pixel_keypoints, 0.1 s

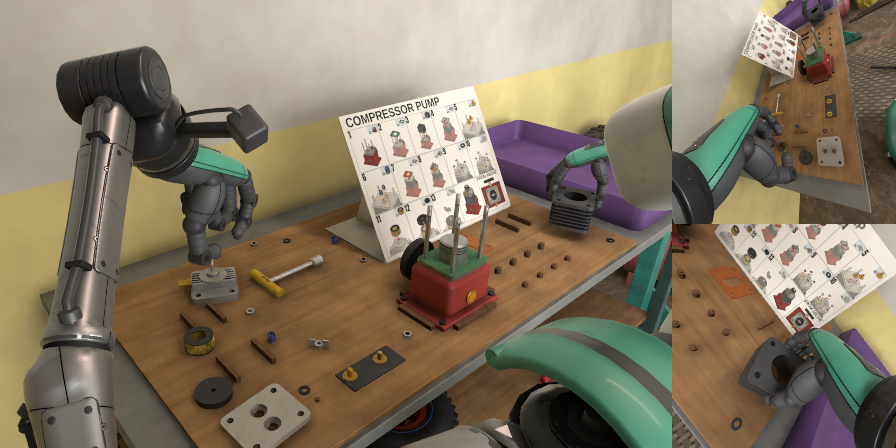R 518 -56 1188, 0 89 45, -88 -22 42, 76, tips 15 3 125, 21 93 125, 4 94 125, -13 94 121, -27 90 108. L -117 28 586, -1 89 46, -35 42 -84, 18, tips 17 -24 106, 17 -70 107, 7 -43 74, -10 -41 66, -22 -39 60. Base. Camera 578, 1 -89 -46

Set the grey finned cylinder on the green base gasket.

R748372489756459492717447488t500540494i499478499m500488499r501494500l500501500 L379379496378554493399526500t500500500i500500500m500500500r500500500l500500499
